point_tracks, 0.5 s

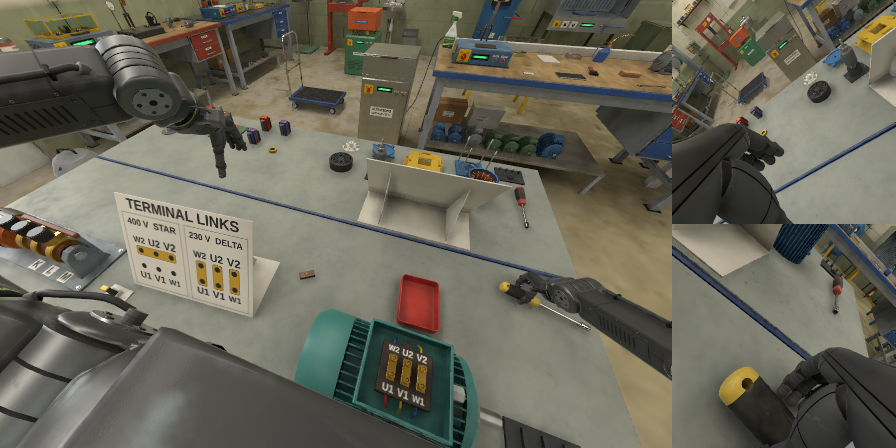R 570 211 692, -3 68 73, 44 -65 62, 47, tips 13 6 105, 17 66 106, 3 66 105, -10 66 102, -23 66 92. L -220 -138 476, 0 64 76, -12 76 -64, 81, tips 13 10 103, 18 -89 104, 3 -90 105, -11 -90 102, -24 -88 86. Base. Camera 679, 0 -64 -77
0: (547.4, 271.0, 0.604)
1: (520.1, 300.6, 0.671)
2: (518.7, 282.3, 0.713)
3: (0.013, 0.006, 0.105)
4: (0.017, 0.066, 0.106)
5: (0.003, 0.066, 0.105)
6: (-0.010, 0.066, 0.102)
7: (-0.023, 0.066, 0.092)
10: (206.9, 97.2, 0.384)
11: (220.9, 172.4, 0.444)
12: (240.9, 145.2, 0.508)
13: (0.013, 0.010, 0.103)
14: (0.018, -0.089, 0.104)
15: (0.003, -0.090, 0.105)
16: (-0.011, -0.090, 0.102)
17: (-0.024, -0.088, 0.086)
base: (0.000, 0.000, 0.000)

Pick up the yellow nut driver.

0: (549.3, 273.8, 0.599)
1: (520.7, 301.0, 0.672)
2: (521.1, 286.3, 0.705)
3: (0.013, 0.018, 0.104)
4: (0.018, 0.065, 0.105)
5: (0.004, 0.066, 0.105)
6: (-0.010, 0.067, 0.102)
7: (-0.023, 0.069, 0.092)
10: (207.1, 97.2, 0.385)
11: (221.1, 172.3, 0.444)
12: (241.0, 145.2, 0.508)
